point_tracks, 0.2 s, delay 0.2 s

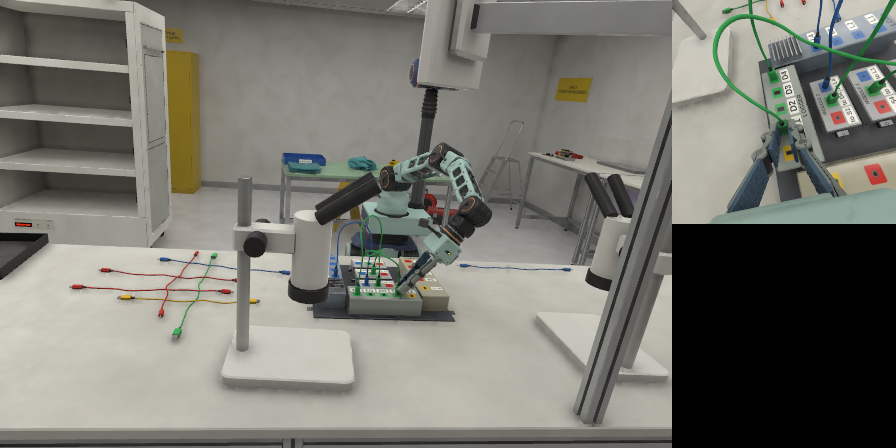R 191 172 1203, -66 73 17, -9 -30 95, 15. Base. Camera 606, 8 -95 -31
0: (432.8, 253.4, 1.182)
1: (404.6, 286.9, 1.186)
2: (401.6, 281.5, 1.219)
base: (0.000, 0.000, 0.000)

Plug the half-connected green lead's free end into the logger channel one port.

0: (431.4, 259.5, 1.187)
1: (403.0, 291.9, 1.199)
2: (401.3, 288.6, 1.218)
